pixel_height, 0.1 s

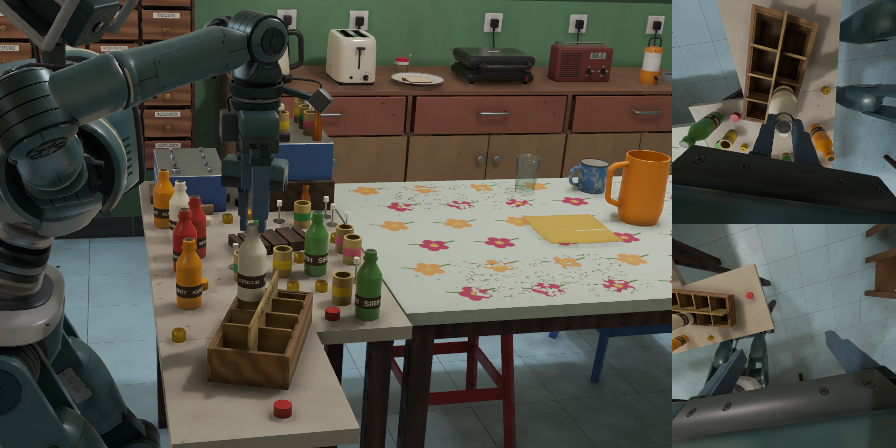R -88 410 1193, 0 100 0, 20 0 -98, 110. L -119 604 1597, -1 100 0, -99 -1 13, 23. Base. Camera 838, 2 35 94, 100 -5 0

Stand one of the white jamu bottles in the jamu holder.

R253194429 L251237207500500500478 B500500500
